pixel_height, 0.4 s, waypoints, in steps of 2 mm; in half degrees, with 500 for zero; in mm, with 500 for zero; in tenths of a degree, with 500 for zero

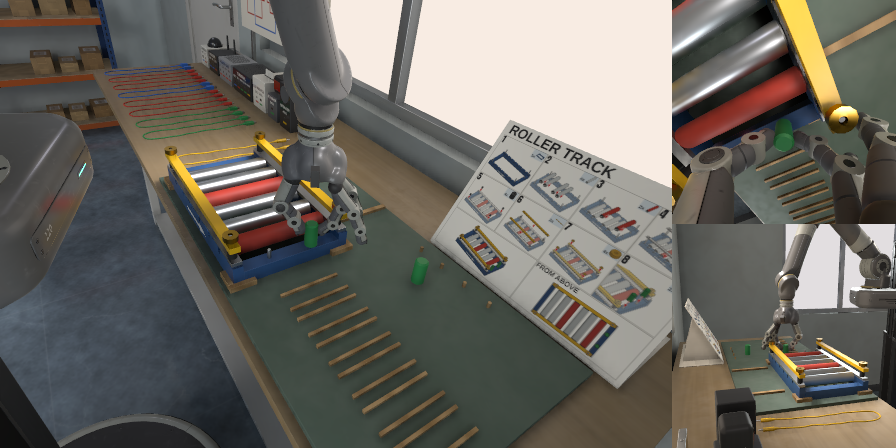R -11 455 626, 1 100 -1, 100 -1 6, 19, tips 0 -22 175, 30 94 176, 0 20 177, -30 94 177. Base. Camera 1363, 5 58 81, 100 -8 0

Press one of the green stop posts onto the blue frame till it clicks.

R311223456500500500485t500521491i500500500m500467484r500500500 B500500500
